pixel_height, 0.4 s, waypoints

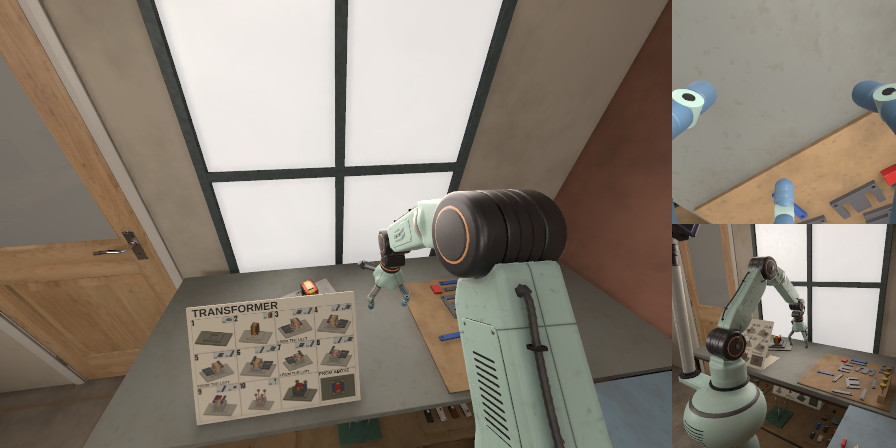R 168 618 516, 3 100 9, 82 -8 57, 109, tips 0 -62 147, 54 31 147, -54 32 147. Base. Camera 734, 0 53 85, 100 0 0

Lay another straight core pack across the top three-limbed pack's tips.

R409303107497442505499t500500500i499500500m500500500 B500500500
